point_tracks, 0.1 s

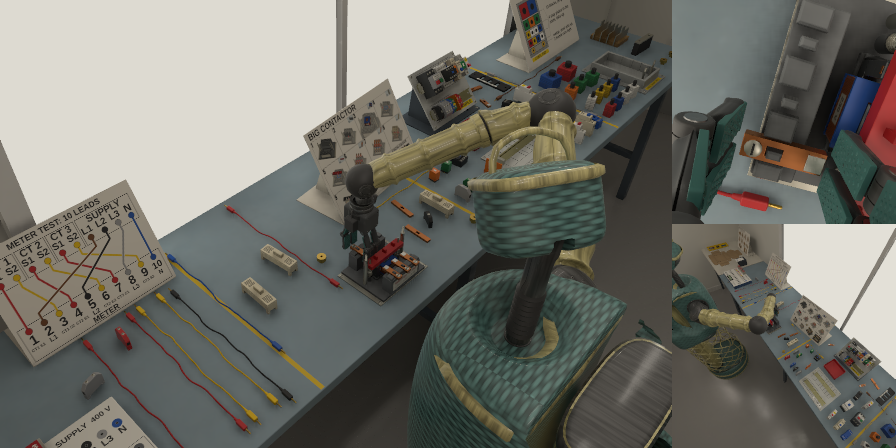R 66 64 1753, 0 75 67, 72 46 -52, 64. Base. Camera 1298, 0 -74 -67
0: (360.2, 213.3, 1.673)
1: (347.9, 239.0, 1.774)
2: (370.3, 253.6, 1.731)
base: (0.000, 0.000, 0.000)

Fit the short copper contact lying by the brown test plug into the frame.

0: (359.9, 212.0, 1.669)
1: (346.6, 237.1, 1.773)
2: (371.2, 253.1, 1.725)
